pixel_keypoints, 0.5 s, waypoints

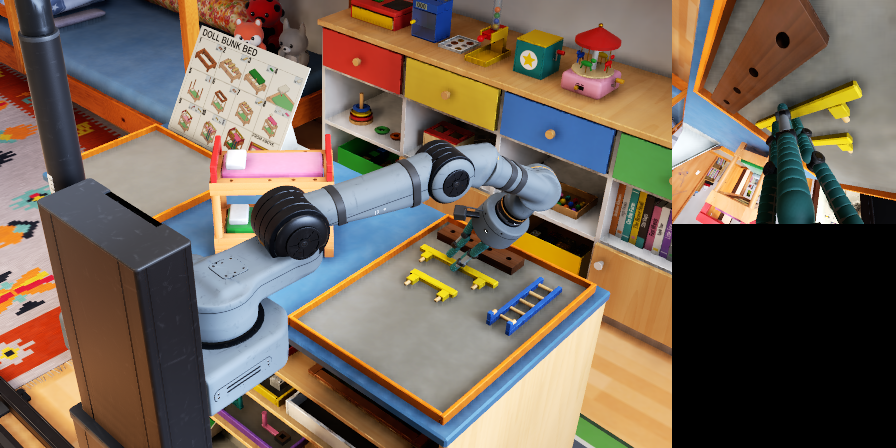R 262 76 1837, -40 49 77, 60 78 -18, 22. Base. Camera 1106, 1 -83 -55

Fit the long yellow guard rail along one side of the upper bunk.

R646489485616528486627544485
